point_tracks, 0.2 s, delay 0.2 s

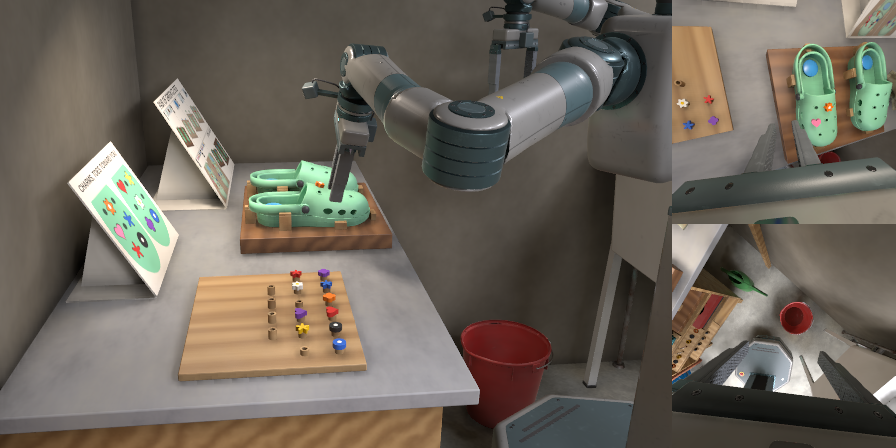R 460 -343 1696, 0 94 34, 80 -20 57, 128. L -1 -67 1248, -19 78 59, -7 -61 79, 30. Base. Camera 501, 0 -94 -34
0: (513.6, 46.1, 1.656)
1: (490.7, 95.6, 1.654)
2: (526.8, 90.7, 1.738)
10: (347.4, 135.3, 1.177)
11: (333.8, 181.6, 1.267)
12: (335.6, 196.1, 1.228)
base: (0.000, 0.000, 0.000)

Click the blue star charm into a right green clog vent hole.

0: (513.5, 46.3, 1.656)
1: (490.7, 95.8, 1.655)
2: (526.8, 90.9, 1.739)
10: (335.4, 161.4, 1.102)
11: (328.9, 217.7, 1.178)
12: (331.4, 230.1, 1.134)
